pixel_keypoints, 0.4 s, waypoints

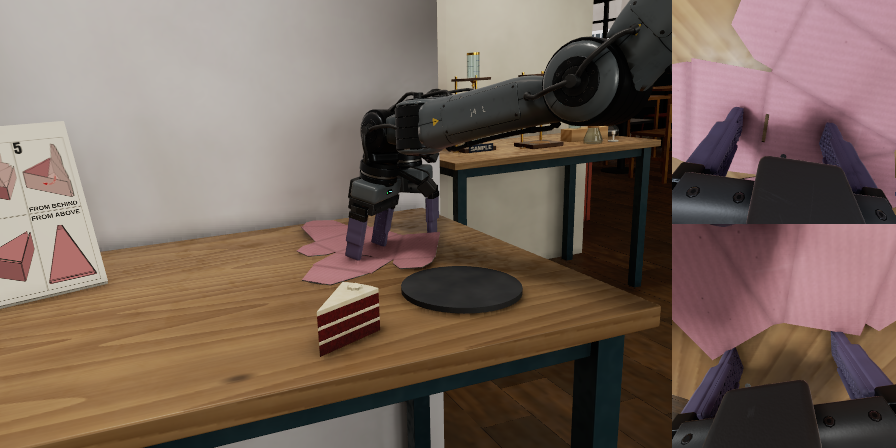R 146 3 1159, 6 97 25, -84 -8 54, 94. L 56 37 1029, -13 92 36, 54 -23 81, 82. Base. Camera 306, -6 -97 -24

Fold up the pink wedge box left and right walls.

R568409497594502489544496490 L542445502544528499518550502 B500500500
